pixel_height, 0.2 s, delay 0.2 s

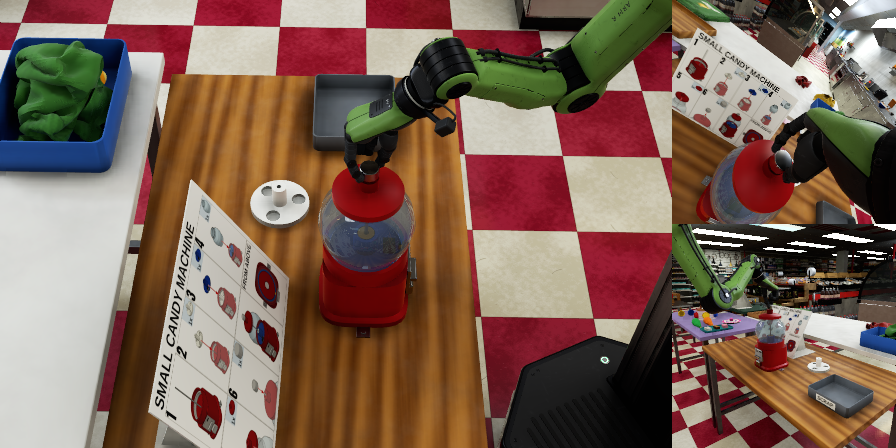R 61 1082 1012, 0 100 0, -100 0 6, 6, tips -2 32 124, 31 61 126, 6 45 71, -10 41 62. Base. Camera 1406, 1 77 64, 100 -1 0

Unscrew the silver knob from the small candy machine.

R368167324500500500514t512490500i490510500m500500500r500500500 B500500500
